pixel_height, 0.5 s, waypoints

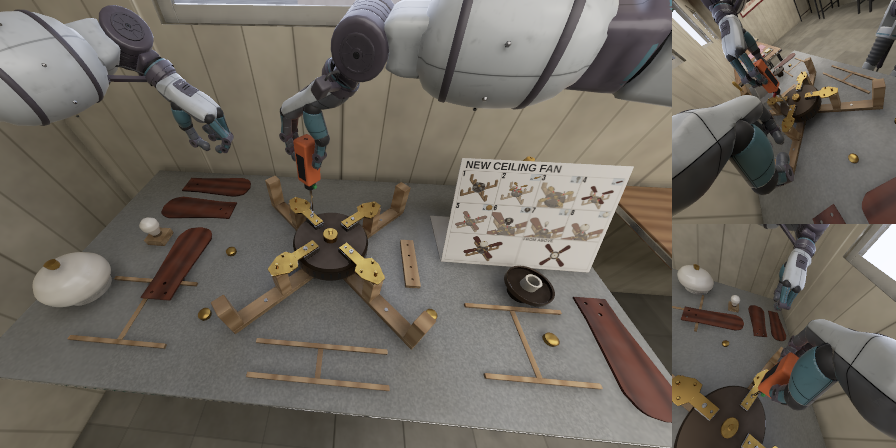R -63 301 474, -1 100 0, -79 0 62, 36, tips 26 29 153, 32 86 154, 8 84 154. L -311 336 552, 1 100 1, -97 1 23, 6, tips 24 -39 133, 26 -78 136, 9 -54 93. Base. Camera 619, 0 75 67, 100 0 0

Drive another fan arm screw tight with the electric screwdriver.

R305154319501502501485t499524494i499485496m500490495 L203152277500496501500t500500500i500500500m500500500 B500500500
